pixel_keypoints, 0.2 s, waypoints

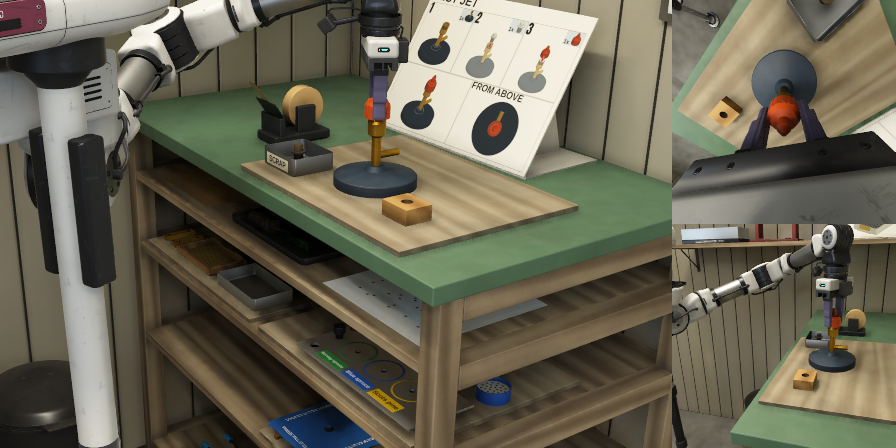R 67 -188 1606, -2 93 36, -7 -37 93, 40. Base. Camera 556, 2 -93 -37

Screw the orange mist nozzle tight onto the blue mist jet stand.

R544217501543335496537318505 B500500500
